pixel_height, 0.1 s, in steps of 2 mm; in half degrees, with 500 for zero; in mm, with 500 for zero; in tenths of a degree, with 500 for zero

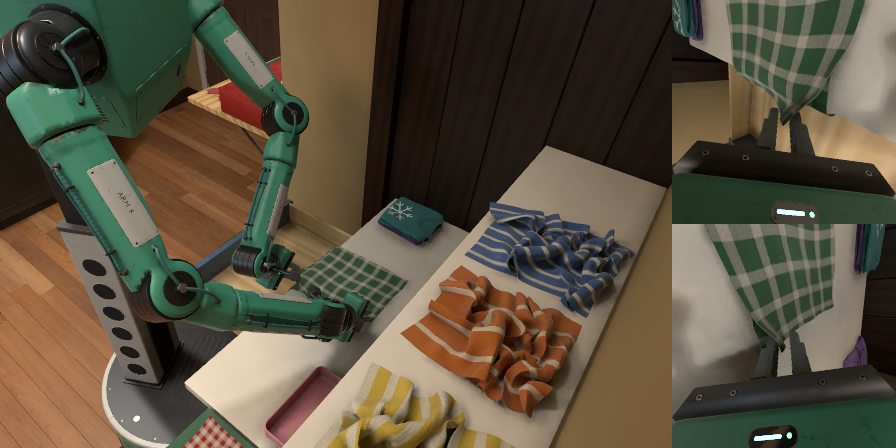R 99 1000 796, 46 67 58, 42 -74 53, 16. L -94 1001 951, 42 72 55, -45 70 -56, 16. Base. Camera 1812, 2 66 75, 100 -3 0

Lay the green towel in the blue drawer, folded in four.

R361317409498500502500 L289271408499500501500 B500500500
